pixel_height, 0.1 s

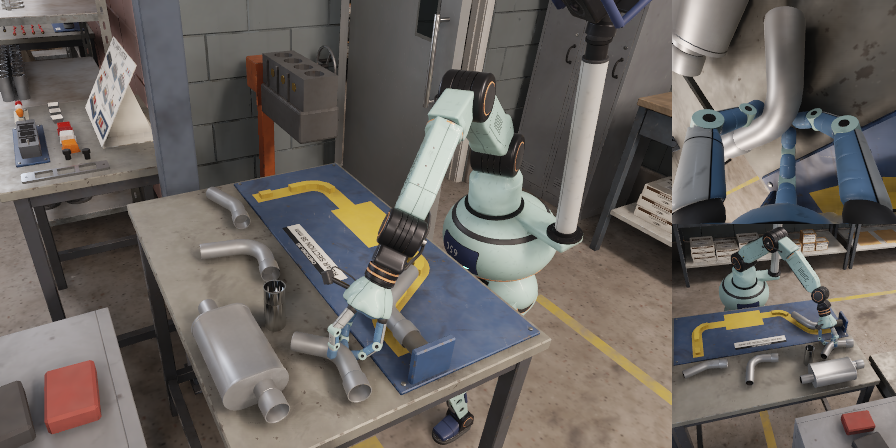R 44 733 720, -39 84 -38, 63 54 55, 28, tips 0 -33 146, 11 13 141, -10 13 141. Base. Camera 748, 2 53 85, 100 -4 0

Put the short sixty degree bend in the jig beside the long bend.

R348333050500501500485t500532485i505476495m497475494
